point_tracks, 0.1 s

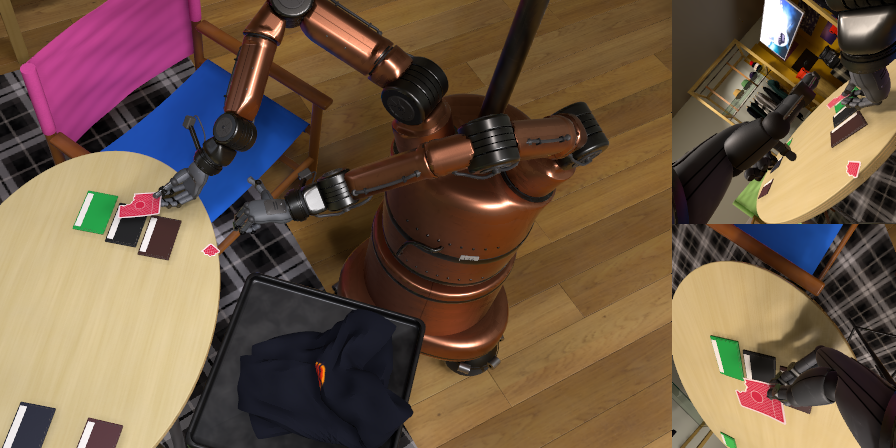R -376 -59 1677, -84 46 -29, -3 50 86, 0, tips 13 33 106, 18 43 106, 3 41 107, -10 38 102. L -189 11 1581, -59 56 58, 77 16 62, 0, tips 97 -34 42, 18 -48 105, 5 -37 62, -8 -34 56. Camera 2262, 8 -54 -84
0: (208.2, 170.2, 1.712)
1: (157.4, 192.7, 1.668)
2: (159.0, 197.7, 1.685)
3: (0.013, 0.033, 0.106)
4: (0.018, 0.043, 0.106)
5: (0.003, 0.041, 0.107)
6: (-0.010, 0.038, 0.102)
10: (272.9, 193.6, 1.511)
11: (244.7, 229.4, 1.587)
12: (236.3, 227.8, 1.575)
13: (0.097, -0.034, 0.042)
14: (0.018, -0.048, 0.105)
15: (0.005, -0.037, 0.062)
16: (-0.008, -0.034, 0.056)

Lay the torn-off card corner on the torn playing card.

0: (208.1, 170.1, 1.712)
1: (157.4, 192.6, 1.668)
2: (159.0, 197.6, 1.686)
3: (0.013, 0.043, 0.103)
4: (0.017, 0.037, 0.104)
5: (0.004, 0.037, 0.104)
6: (-0.010, 0.039, 0.102)
10: (260.9, 199.2, 1.546)
11: (232.8, 233.6, 1.622)
12: (224.5, 231.9, 1.609)
13: (0.097, -0.034, 0.043)
14: (0.018, -0.047, 0.105)
15: (0.005, -0.037, 0.063)
